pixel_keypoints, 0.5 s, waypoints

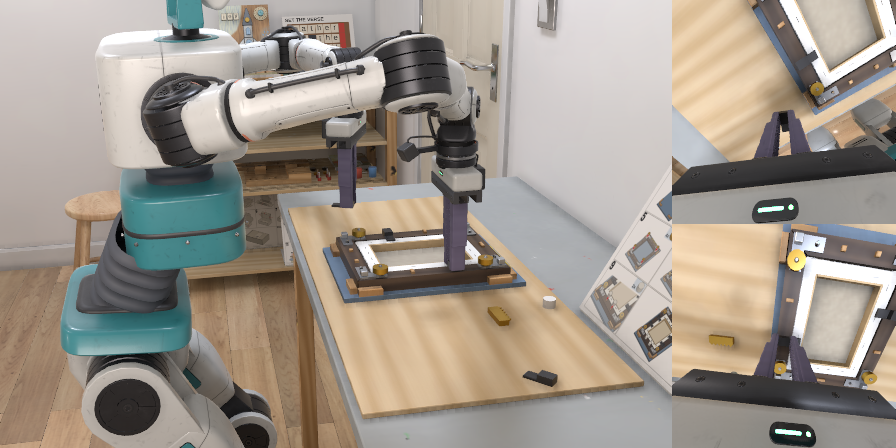R 198 59 1351, 3 94 33, -16 -32 93, 21. L 23 -47 1564, 2 94 33, -26 33 -91, 15. Base. Camera 1350, -3 -94 -33

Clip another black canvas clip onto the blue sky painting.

R618451501618556508615550493 L549376482554469488545466477 B499500500
